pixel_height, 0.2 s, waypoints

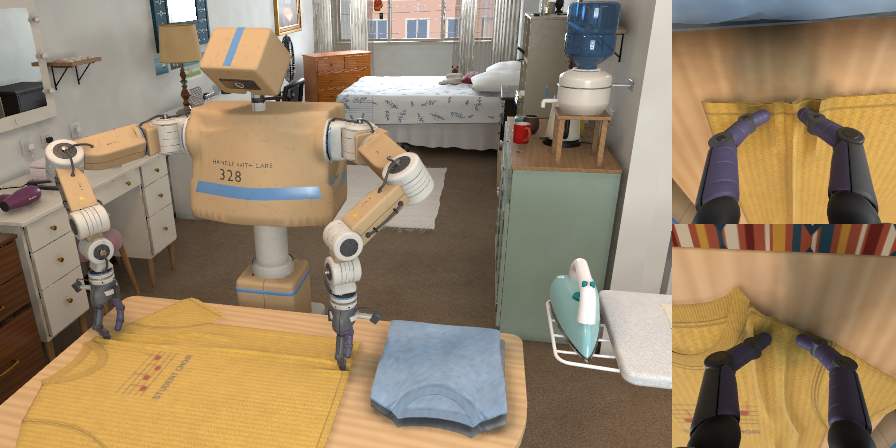R -607 815 1332, 0 100 0, 25 0 97, 28, tips 0 -23 146, 0 22 146. L -2 814 1179, 0 100 0, -24 0 -97, 32, tips 0 24 146, 0 -24 147. Base. Camera 831, -1 37 93, 100 3 0

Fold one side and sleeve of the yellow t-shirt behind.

R112331014500500500477t500511497i500483495 L344359015500500500468t500479492i500530488 B500500500
